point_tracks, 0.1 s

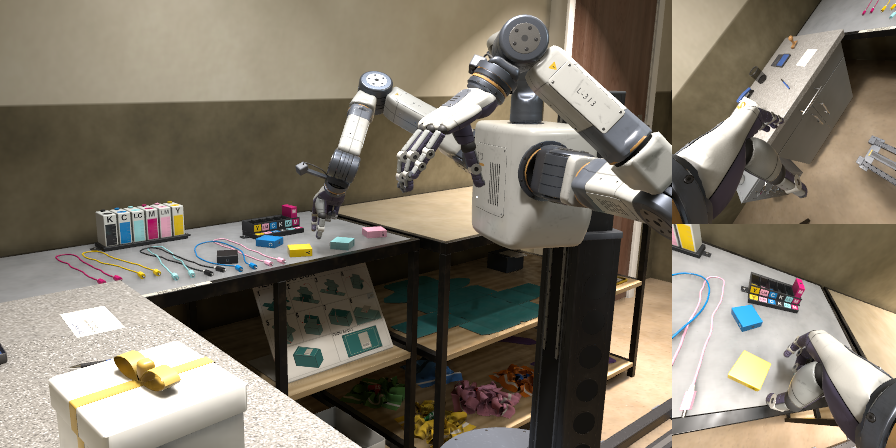R -53 17 1711, -20 96 18, -19 -22 96, 44, tips 15 6 125, 15 87 125, 6 44 74, -10 40 66, -22 39 60. L 157 -64 936, 0 98 22, 98 -4 19, 96, tips 15 12 123, 21 -106 124, 4 -106 125, -13 -107 122, -28 -104 102. Base. Camera 458, 0 -98 -22
0: (324.0, 186.4, 1.689)
1: (317.4, 232.1, 1.680)
2: (313.7, 226.6, 1.742)
3: (0.015, 0.006, 0.125)
4: (0.015, 0.087, 0.125)
5: (0.006, 0.044, 0.074)
6: (-0.010, 0.040, 0.066)
7: (-0.022, 0.039, 0.060)
10: (443.6, 97.7, 0.910)
11: (477.2, 178.6, 0.947)
12: (403.3, 181.0, 0.925)
13: (0.015, 0.012, 0.123)
14: (0.021, -0.106, 0.124)
15: (0.004, -0.106, 0.125)
16: (-0.013, -0.107, 0.122)
17: (-0.028, -0.104, 0.102)
base: (0.000, 0.000, 0.000)

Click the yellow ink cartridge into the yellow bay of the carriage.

0: (322.7, 187.8, 1.690)
1: (316.1, 233.5, 1.681)
2: (312.4, 228.0, 1.743)
3: (0.015, 0.007, 0.125)
4: (0.015, 0.088, 0.125)
5: (0.006, 0.044, 0.073)
6: (-0.010, 0.040, 0.067)
7: (-0.021, 0.040, 0.059)
10: (443.3, 97.7, 0.910)
11: (477.0, 178.6, 0.947)
12: (403.1, 181.1, 0.925)
